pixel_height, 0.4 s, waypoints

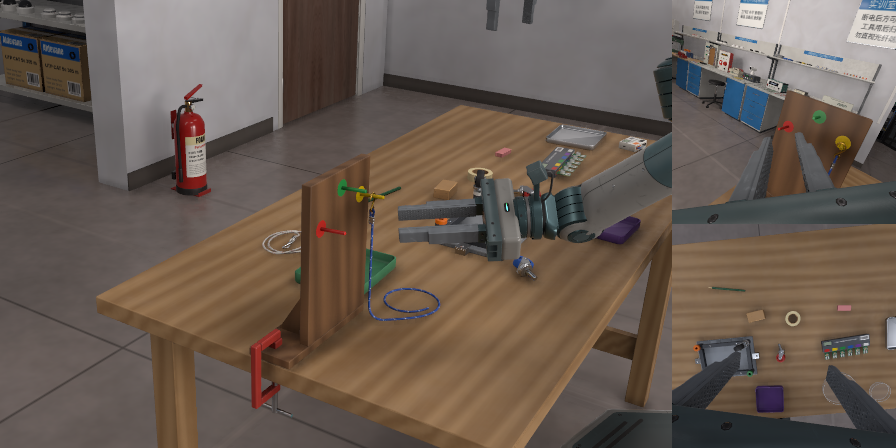R 408 356 1992, 0 100 0, 72 0 70, 128. L 122 528 1214, -99 12 6, 1 -41 91, 34. Base. Camera 764, 1 40 92, 100 -3 0

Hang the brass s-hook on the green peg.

R509020408500500500500 L402225205464543521500 B500500500
